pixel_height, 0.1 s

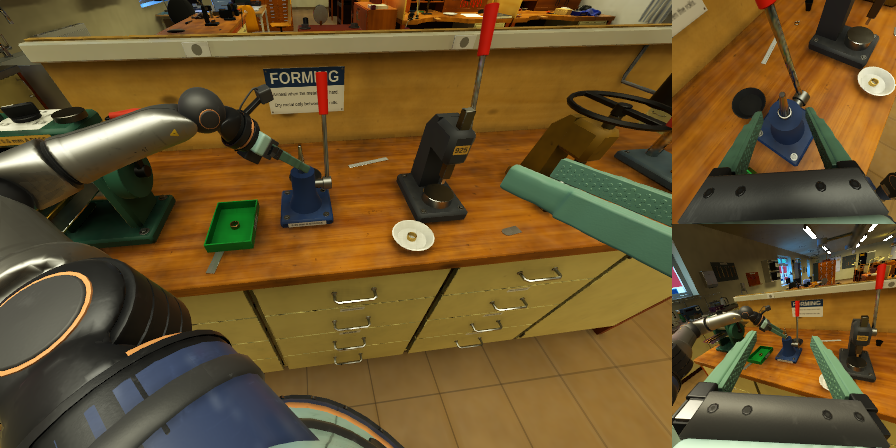R 166 115 161, -52 7 85, 84 24 49, 80. L -98 326 524, 51 71 49, 69 0 -72, 63. Camera 491, 0 72 70, 100 0 0

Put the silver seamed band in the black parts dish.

R550177376 L298163153500500500475
